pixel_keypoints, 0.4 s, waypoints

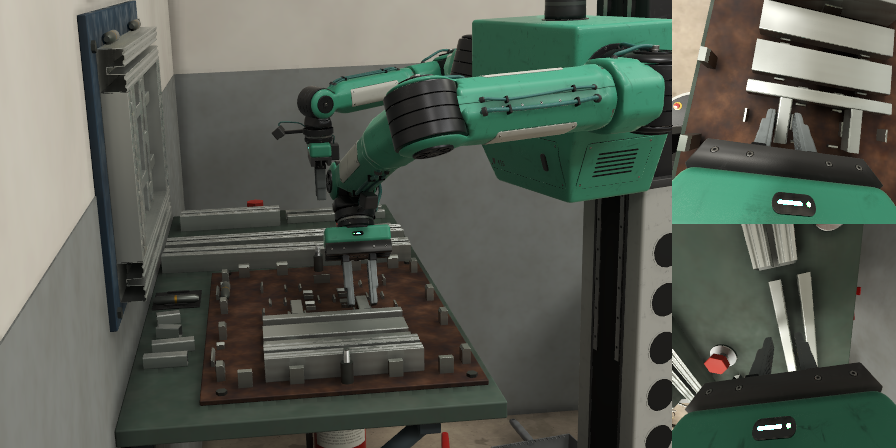R -35 -72 2244, 4 97 25, -9 -25 96, 31. L 44 124 1627, 8 95 -29, -100 6 -8, 26. Base. Camera 563, -4 -97 -26

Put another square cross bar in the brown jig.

R487403505490482505488475505 L518496503512599503537596503 B500500500
